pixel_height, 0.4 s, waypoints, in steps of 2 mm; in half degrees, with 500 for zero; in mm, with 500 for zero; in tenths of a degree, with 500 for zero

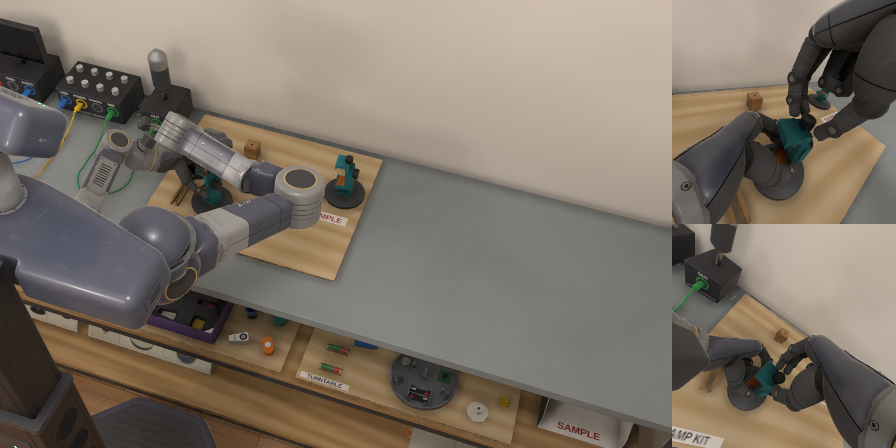R -252 1291 1203, 0 100 -1, 41 1 91, 24, tips 15 27 124, 24 66 126, 7 66 125, -10 40 65, -22 40 59. L -259 1374 1208, 63 61 -47, -60 0 -80, 28, tips 16 -26 124, 24 -68 125, 7 -70 125, -10 -43 56, -22 -42 50. Base. Camera 2255, 2 78 63, 100 -3 0

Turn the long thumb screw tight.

R208165482500417501500t500500500i500500499m500500500r500500501l500499501 L209187440500500500485t499480494i498511497m499510496r500500500l501501501 B500500500
